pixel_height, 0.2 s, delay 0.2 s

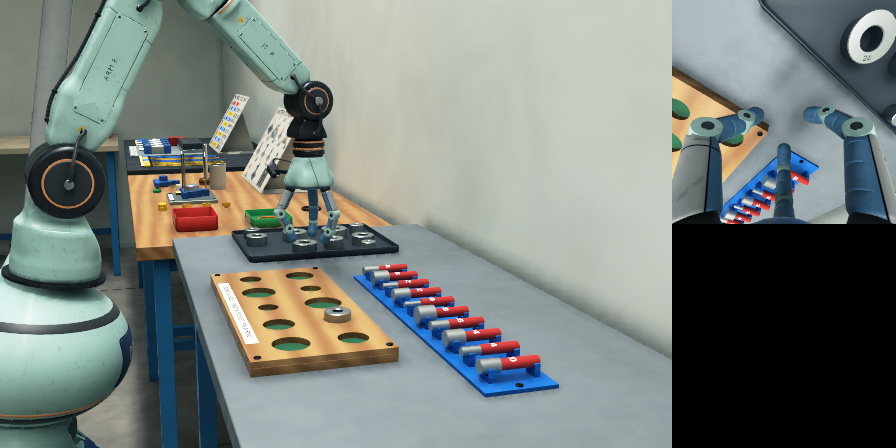R -50 319 1436, 0 100 -1, 92 0 40, 53, tips 0 -34 146, 30 17 146, -30 17 147. Base. Camera 380, 0 20 98, 100 0 0

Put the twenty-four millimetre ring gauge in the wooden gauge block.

R304226054501496500501t500501500i500500500m500500500
